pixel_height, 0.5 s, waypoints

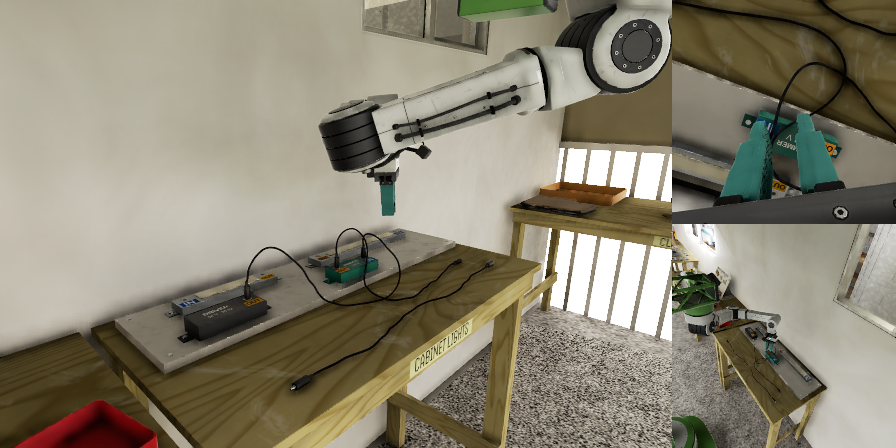R 126 227 983, 7 100 -2, -22 0 -98, 24. Base. Camera 416, 0 26 97, 100 0 0

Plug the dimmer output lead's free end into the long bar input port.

R414210177512561521500 B500500500
